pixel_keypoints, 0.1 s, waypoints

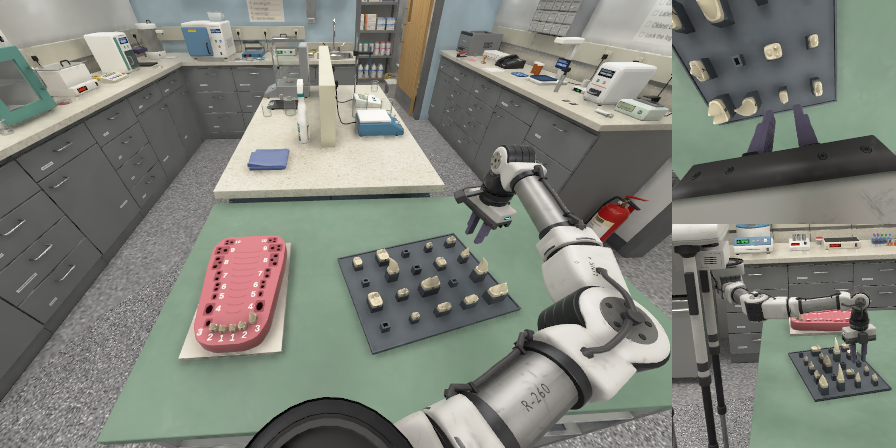R 380 29 699, 0 74 67, -27 -65 71, 27. Base. Head -3 42. Camera 610, 0 -74 -67

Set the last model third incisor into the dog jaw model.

R645487555635543550625525548 B500500500 E503501
